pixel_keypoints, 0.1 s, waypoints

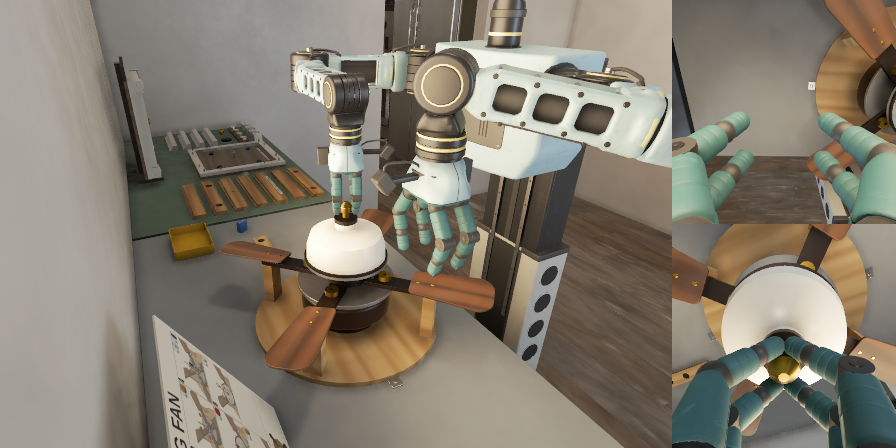R 20 -35 866, 1 89 46, 6 46 -89, 0, tips 19 -7 130, 19 8 130, -19 7 130, -19 -7 130. L 127 35 587, 1 89 46, -42 -41 81, 54, tips 19 35 131, 19 -35 131, -19 -35 131, -19 35 131. Base. Camera 631, -1 -89 -46

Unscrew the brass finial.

R509385500511466505506476494t500492501i500507500m500508501r500492501 L601413499576518503610558497t500500500i500500499m500500499r500500499 B501500500
